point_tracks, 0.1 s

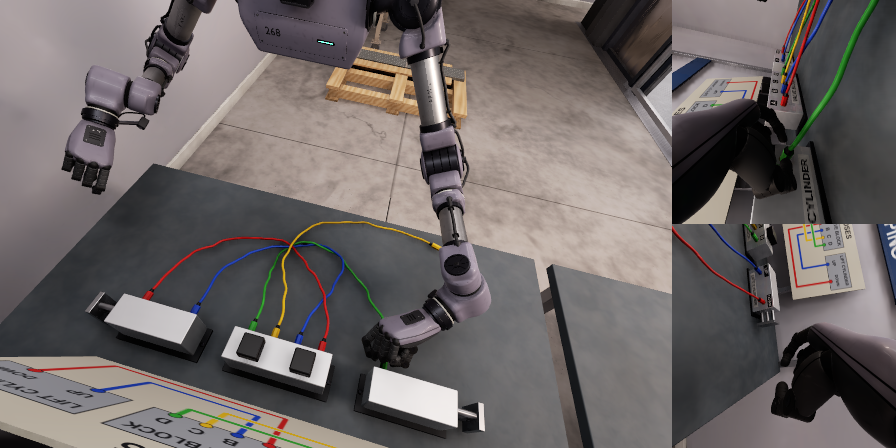R -553 -86 679, -57 73 37, 44 65 -62, 11, tips 15 28 109, 23 65 110, 5 44 74, -11 40 66, -27 37 59. L 95 284 606, -32 94 14, 94 29 21, 12, tips 15 -27 109, 23 -65 110, 5 -44 71, -11 -40 64, -27 -39 57. Base. Camera 700, 9 -60 -79
0: (104.9, 140.6, 0.634)
1: (90.2, 181.0, 0.689)
2: (89.4, 189.1, 0.670)
3: (0.015, 0.028, 0.109)
4: (0.023, 0.065, 0.110)
5: (0.005, 0.044, 0.074)
6: (-0.011, 0.040, 0.066)
7: (-0.027, 0.037, 0.059)
10: (402.9, 310.4, 0.590)
11: (389.2, 365.4, 0.609)
12: (374.8, 362.3, 0.603)
13: (0.015, -0.027, 0.109)
14: (0.023, -0.065, 0.110)
15: (0.005, -0.044, 0.071)
16: (-0.011, -0.040, 0.064)
17: (-0.027, -0.039, 0.057)
base: (0.000, 0.000, 0.000)

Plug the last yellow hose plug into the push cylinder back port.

0: (105.2, 140.6, 0.635)
1: (90.6, 181.0, 0.689)
2: (89.7, 189.1, 0.670)
4: (0.023, 0.066, 0.109)
5: (0.005, 0.043, 0.074)
6: (-0.012, 0.041, 0.065)
7: (-0.027, 0.037, 0.060)
10: (410.3, 294.0, 0.584)
11: (397.4, 350.3, 0.603)
12: (382.8, 347.5, 0.596)
13: (0.015, -0.028, 0.109)
15: (0.005, -0.044, 0.073)
16: (-0.011, -0.040, 0.066)
17: (-0.028, -0.038, 0.059)
